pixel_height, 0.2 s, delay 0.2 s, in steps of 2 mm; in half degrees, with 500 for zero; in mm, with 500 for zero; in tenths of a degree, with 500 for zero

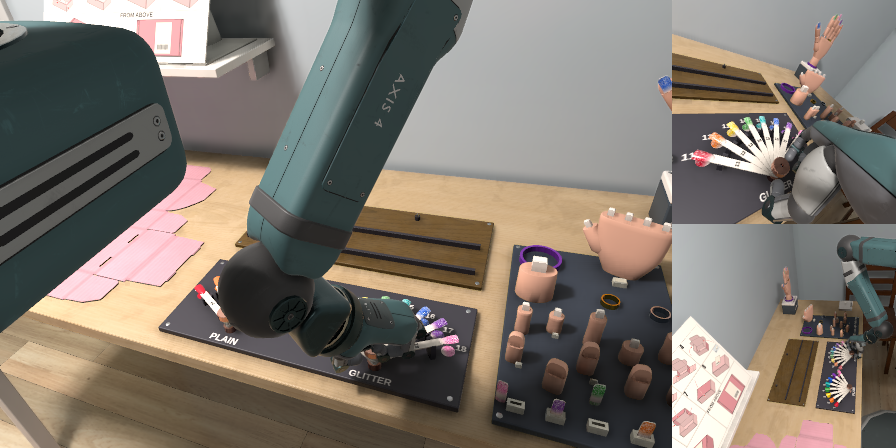R 7 446 363, -10 97 20, 95 3 30, 19, tips 17 23 107, 17 70 107, 7 44 73. Base. Camera 1273, -5 56 83, 100 9 0

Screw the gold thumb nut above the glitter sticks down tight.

R373358414490482493499t500500500i499500501m500500500 B500500500
